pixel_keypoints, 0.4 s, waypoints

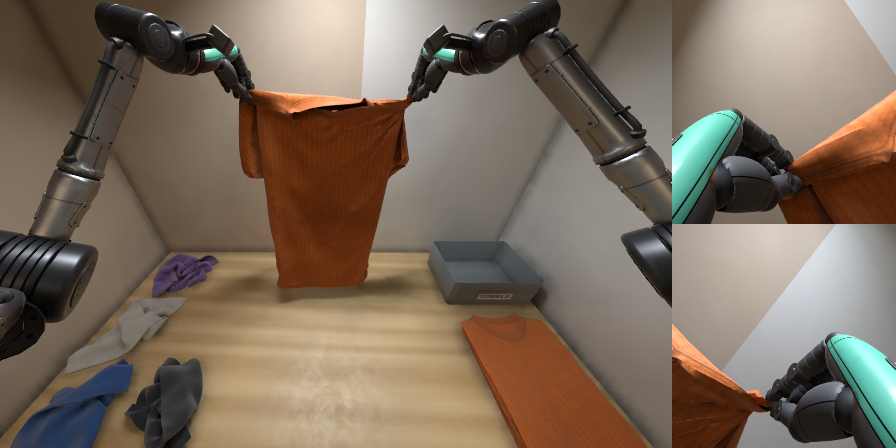R 179 -291 504, -14 30 94, -19 -94 27, 0, tips 14 43 123, 23 52 126, 5 41 122, -12 47 122, -28 49 109. L -201 -291 504, 14 30 94, -18 95 -27, 0, tips 17 -43 125, 22 -57 127, 4 -46 125, -12 -47 121, -28 -49 109. Base. Head 0 34. Camera 727, 0 -82 -57

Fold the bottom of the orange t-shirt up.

R598229608571309590569295589t508539475i494472485m501493496r500500500l500500500 L386229608415307590417297587t505457472i497529486m502511493r500499500l500499500
